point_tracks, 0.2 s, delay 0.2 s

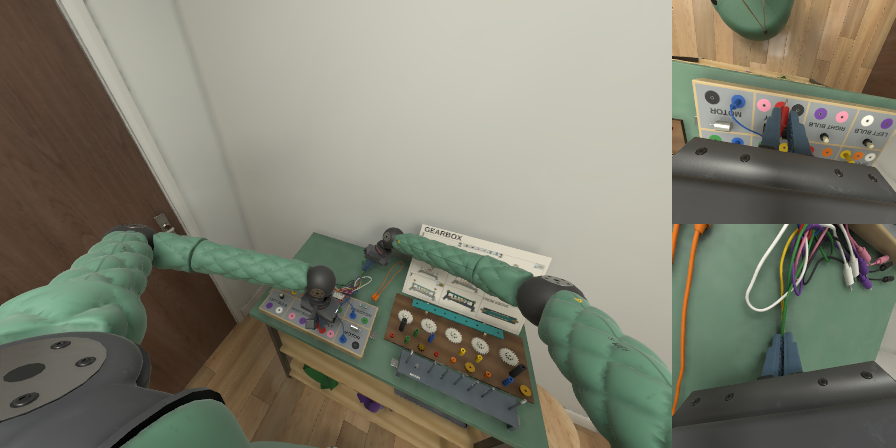R 133 202 1029, -50 69 52, -87 -40 -30, 3. L -55 327 743, -6 81 58, -89 -31 34, 11. Camera 827, 0 -78 -63
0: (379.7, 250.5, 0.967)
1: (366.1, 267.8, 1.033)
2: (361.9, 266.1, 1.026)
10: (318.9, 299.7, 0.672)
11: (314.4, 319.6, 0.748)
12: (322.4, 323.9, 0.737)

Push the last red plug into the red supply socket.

0: (379.1, 250.9, 0.964)
1: (365.2, 268.2, 1.030)
2: (361.6, 266.7, 1.024)
10: (310.9, 315.0, 0.649)
11: (315.5, 320.2, 0.754)
12: (322.3, 323.6, 0.745)
